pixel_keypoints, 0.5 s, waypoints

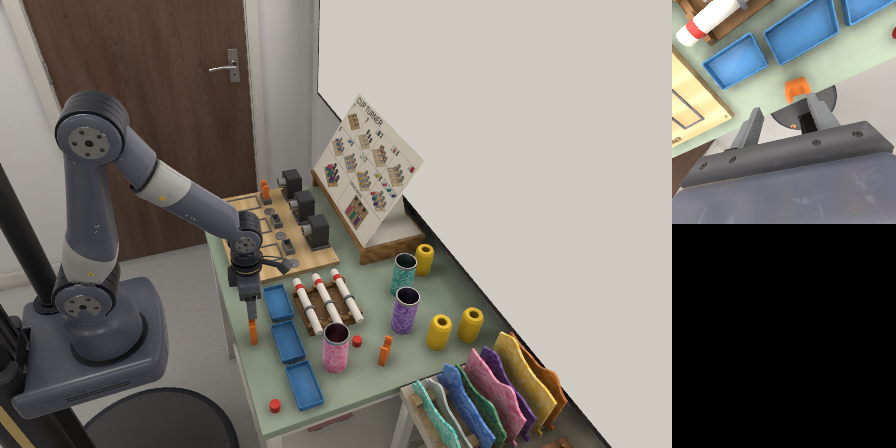R -200 186 1106, -5 75 66, 19 65 -73, 64. Base. Camera 977, 5 -76 -65

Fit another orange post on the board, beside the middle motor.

R412583494414614494416656494 B500500500
